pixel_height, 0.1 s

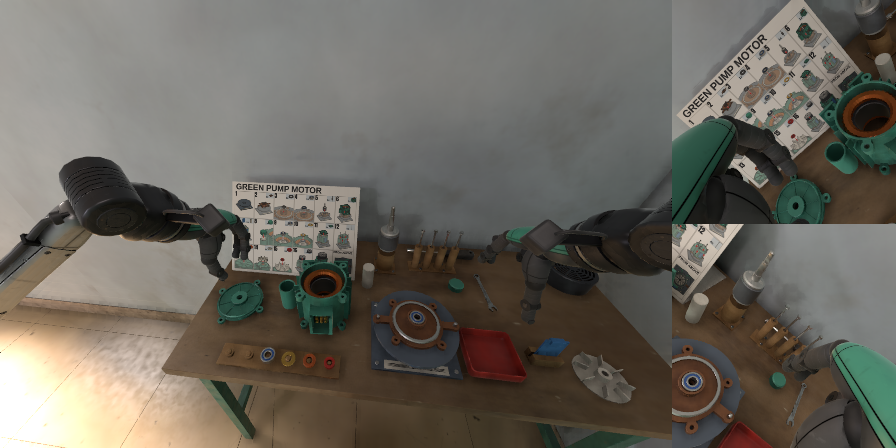R 275 318 267, -1 100 1, -1 -1 100, 96, tips 15 -12 123, 24 106 124, 7 106 126, -10 41 66, -22 39 59. L -188 315 313, 1 100 1, -25 1 -97, 36, tips 15 -21 125, 24 -72 125, 7 -72 125, -10 -40 66, -21 -40 59. Base. Camera 633, 0 59 80, 100 1 0

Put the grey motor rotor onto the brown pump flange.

R484262316503513508497t500504501i500496501m500498500r500500499l500500499 L230262318500500500501t500500500r500500500l500500500
